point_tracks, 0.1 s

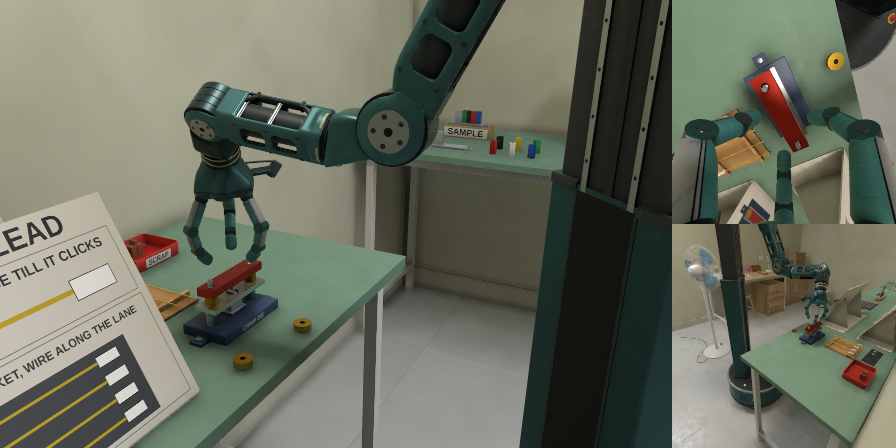R -171 42 1029, 2 95 31, 10 31 -95, 61, tips 0 -38 153, 34 20 152, -33 19 153. Base. Camera 514, 1 -94 -34
0: (222.6, 176.3, 0.991)
1: (230.0, 240.4, 1.067)
2: (227.0, 258.0, 0.990)
3: (0.000, -0.038, 0.153)
4: (0.034, 0.020, 0.152)
5: (-0.033, 0.019, 0.153)
base: (0.000, 0.000, 0.000)

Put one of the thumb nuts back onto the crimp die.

0: (243.0, 179.0, 0.985)
1: (245.1, 244.1, 1.058)
2: (251.7, 260.8, 0.984)
4: (0.034, 0.019, 0.153)
5: (-0.034, 0.019, 0.153)
